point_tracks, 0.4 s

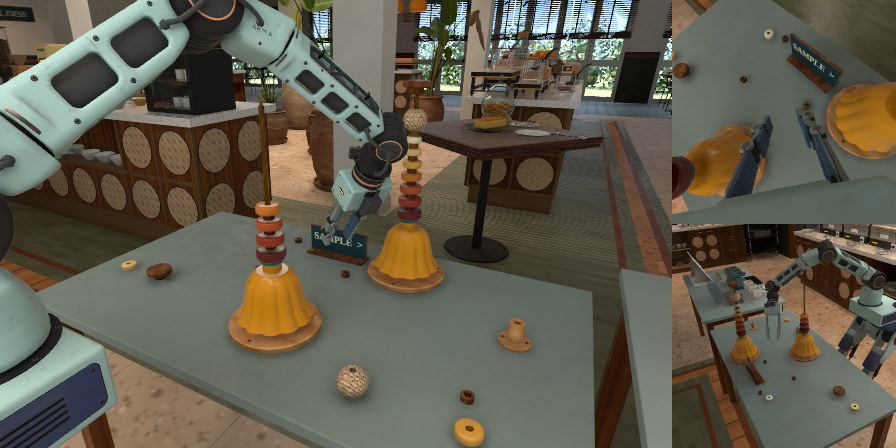R 6 20 940, -29 60 74, 85 -19 49, 44. Base. Camera 524, 0 -93 -38
0: (355.6, 197.1, 0.851)
1: (325.1, 235.1, 0.925)
2: (349.8, 229.2, 0.956)
base: (0.000, 0.000, 0.000)

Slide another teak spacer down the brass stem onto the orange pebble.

0: (359.8, 219.5, 0.932)
1: (332.6, 250.9, 1.011)
2: (355.9, 245.5, 1.039)
